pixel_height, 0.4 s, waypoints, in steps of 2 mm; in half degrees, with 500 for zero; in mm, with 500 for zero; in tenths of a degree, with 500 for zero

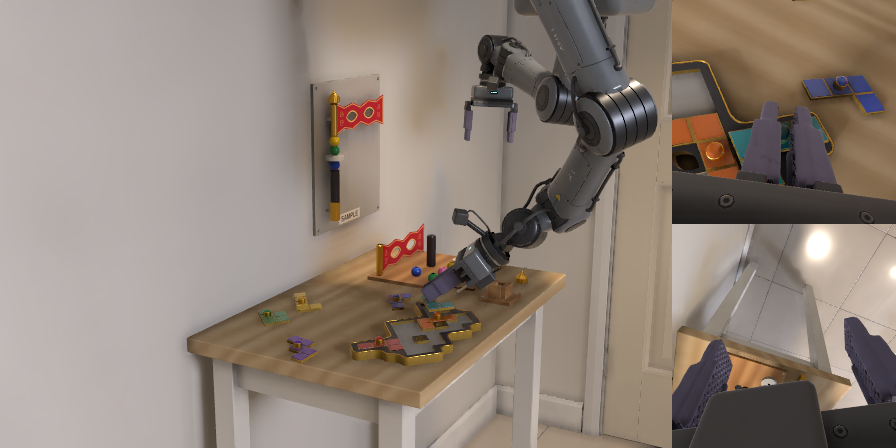R 370 327 2202, -6 100 -6, 100 6 1, 94. L 170 523 1596, -77 61 19, 23 0 97, 12. Base. Camera 1333, 0 24 97, 100 1 0

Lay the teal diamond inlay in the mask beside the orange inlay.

R488136503 L429294402500500500488 B500500500
